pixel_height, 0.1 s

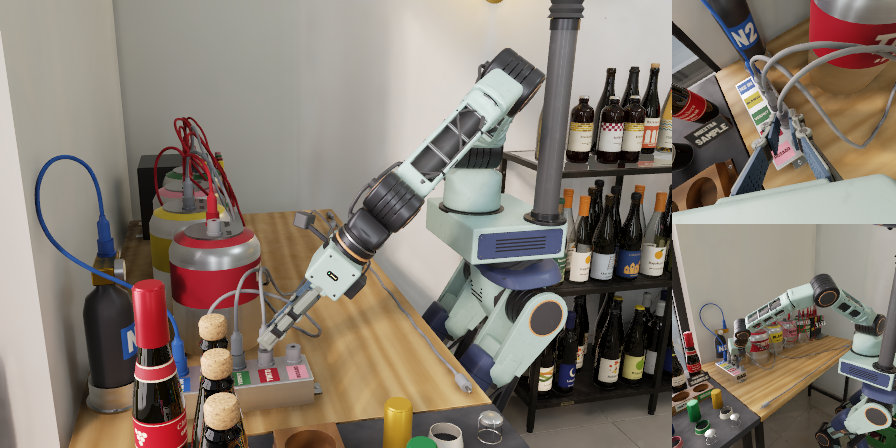R -95 451 900, -64 77 7, 11 0 99, 16. Base. Camera 551, 0 29 96, 100 0 0

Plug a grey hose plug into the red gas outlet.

R275345076500500495492 B500500500
